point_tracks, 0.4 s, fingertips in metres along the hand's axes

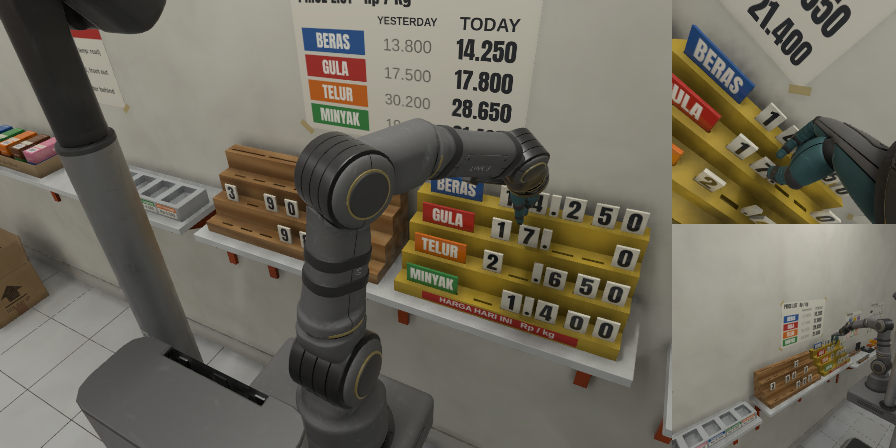R 341 -18 881, 14 77 62, 57 -58 59, 6, tips 12 26 104, 13 53 106, 6 37 62. Base. Camera 1585, -9 -81 -57
0: (528.8, 157.0, 0.807)
1: (519.2, 217.4, 0.874)
2: (524.1, 209.2, 0.889)
3 thumb: (0.012, 0.026, 0.104)
4 index: (0.013, 0.053, 0.106)
5 middle: (0.006, 0.037, 0.062)
base: (0.000, 0.000, 0.000)

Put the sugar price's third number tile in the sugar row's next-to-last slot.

0: (465.9, 152.1, 0.838)
1: (461.1, 210.9, 0.905)
2: (466.9, 203.0, 0.920)
4 index: (0.012, 0.053, 0.106)
